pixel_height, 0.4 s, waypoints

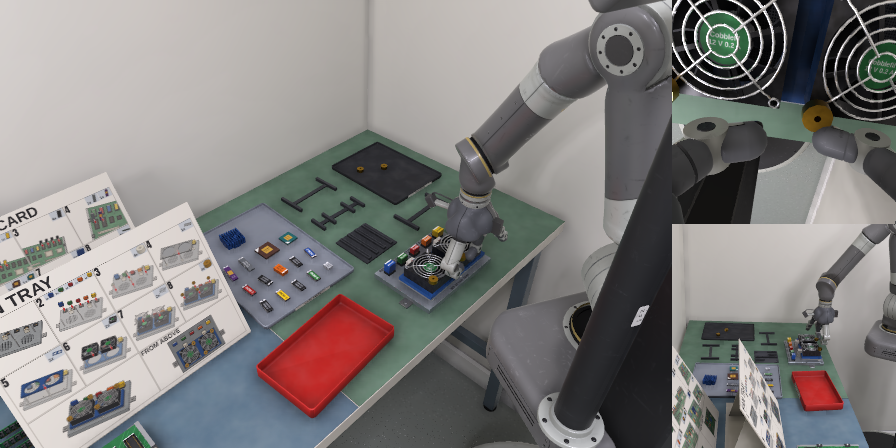R 254 815 859, 0 100 0, 63 0 78, 29, tips 0 -23 158, 30 124 157, 0 29 162, -30 125 157. Base. Camera 885, -2 63 78, 100 3 0

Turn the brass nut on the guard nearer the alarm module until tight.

R468256070500500500491t500500500i500500501m500491497 B500500500
